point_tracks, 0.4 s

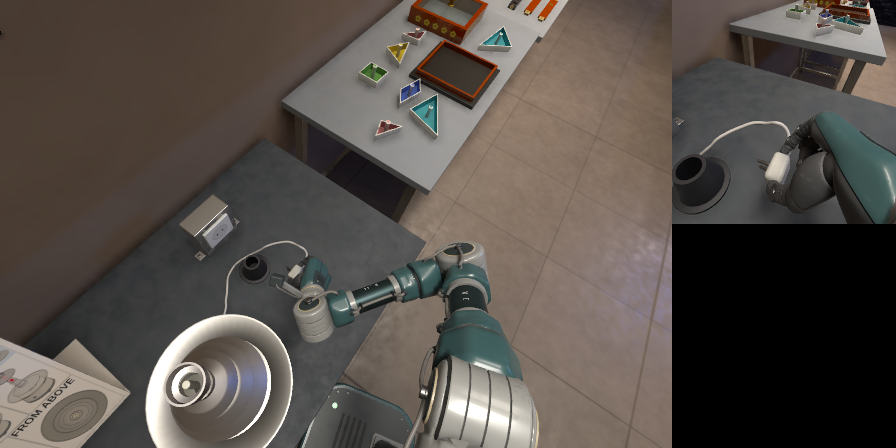R -103 127 837, -52 14 84, 50 -75 44, 21, tips 15 21 124, 15 72 125, 7 43 66, -10 40 59, -21 40 53. Base. Camera 898, 8 -46 -88
0: (317.4, 270.6, 0.736)
1: (291.4, 277.7, 0.828)
2: (300.1, 264.9, 0.846)
3: (0.015, 0.021, 0.124)
4: (0.015, 0.072, 0.125)
5: (0.007, 0.043, 0.066)
6: (-0.010, 0.040, 0.059)
7: (-0.021, 0.040, 0.053)
base: (0.000, 0.000, 0.000)

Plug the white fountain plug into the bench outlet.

0: (317.4, 269.7, 0.731)
1: (292.9, 274.4, 0.826)
2: (298.4, 266.4, 0.837)
3: (0.017, 0.038, 0.120)
4: (0.017, 0.056, 0.121)
5: (0.007, 0.044, 0.063)
6: (-0.011, 0.042, 0.057)
7: (-0.021, 0.041, 0.051)
